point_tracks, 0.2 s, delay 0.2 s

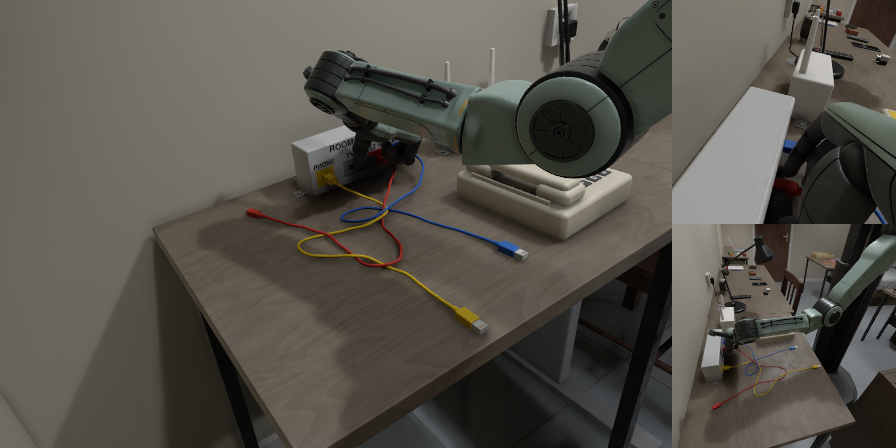R 85 -114 930, -6 60 80, 89 -33 32, 10, tips 22 35 129, 24 76 131, 8 53 85, -13 49 77. Base. Camera 1172, -11 -85 -51
0: (390.0, 112.0, 0.834)
1: (373.2, 164.3, 0.925)
2: (387.1, 159.7, 0.934)
3: (0.022, 0.035, 0.129)
4: (0.024, 0.076, 0.131)
5: (0.008, 0.053, 0.085)
6: (-0.013, 0.049, 0.077)
base: (0.000, 0.000, 0.000)

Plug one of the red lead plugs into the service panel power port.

0: (401.6, 116.8, 0.821)
1: (381.3, 170.6, 0.908)
2: (393.8, 165.5, 0.920)
3: (0.022, 0.036, 0.129)
4: (0.023, 0.077, 0.131)
5: (0.008, 0.052, 0.090)
6: (-0.013, 0.049, 0.079)
